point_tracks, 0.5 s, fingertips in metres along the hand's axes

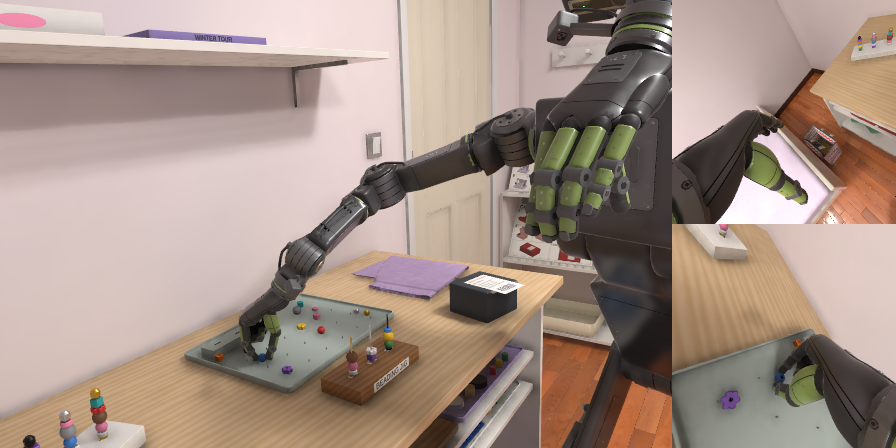R -152 267 1076, 7 97 22, -100 6 2, 4, tips 15 33 124, 15 60 126, 6 44 69, -10 40 61, -21 40 55. L 220 -11 468, 7 97 22, 84 -18 51, 96, tips 15 12 123, 21 -106 124, 4 -106 125, -13 -107 122, -28 -104 102. Base. Camera 511, -7 -97 -22
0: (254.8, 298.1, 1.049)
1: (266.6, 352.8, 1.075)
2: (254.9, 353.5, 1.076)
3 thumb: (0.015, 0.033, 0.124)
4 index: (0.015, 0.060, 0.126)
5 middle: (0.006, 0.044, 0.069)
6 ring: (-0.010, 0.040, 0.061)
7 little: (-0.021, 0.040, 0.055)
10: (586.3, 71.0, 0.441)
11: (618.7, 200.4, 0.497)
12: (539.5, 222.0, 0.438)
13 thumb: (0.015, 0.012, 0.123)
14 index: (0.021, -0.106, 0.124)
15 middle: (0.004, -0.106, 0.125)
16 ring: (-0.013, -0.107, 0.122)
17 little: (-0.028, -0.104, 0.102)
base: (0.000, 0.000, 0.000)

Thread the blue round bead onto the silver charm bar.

0: (257.1, 289.7, 1.042)
1: (268.0, 344.9, 1.069)
2: (258.2, 345.7, 1.068)
3 thumb: (0.016, 0.042, 0.122)
4 index: (0.017, 0.052, 0.123)
5 middle: (0.006, 0.044, 0.064)
6 ring: (-0.010, 0.042, 0.057)
7 little: (-0.021, 0.040, 0.053)
10: (586.1, 71.1, 0.441)
11: (618.4, 200.5, 0.497)
12: (539.2, 222.1, 0.438)
